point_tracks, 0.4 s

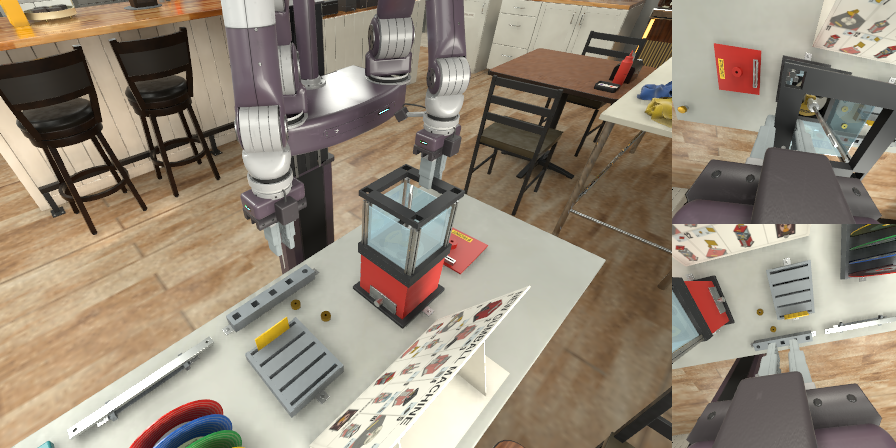R -99 36 644, 2 77 64, -75 44 -50, 17. L 214 -102 797, 3 76 64, -74 45 -50, 26. Base. Camera 772, -2 -77 -64
0: (271.5, 188.2, 0.567)
1: (288.8, 237.9, 0.653)
2: (272.1, 247.4, 0.635)
10: (438.1, 128.2, 0.720)
11: (423.2, 182.0, 0.786)
12: (435.6, 174.1, 0.809)
base: (0.000, 0.000, 0.000)

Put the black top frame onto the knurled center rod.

0: (271.3, 188.3, 0.567)
1: (288.5, 238.1, 0.653)
2: (271.9, 247.5, 0.635)
10: (437.9, 128.9, 0.721)
11: (426.3, 180.5, 0.792)
12: (432.1, 176.9, 0.803)
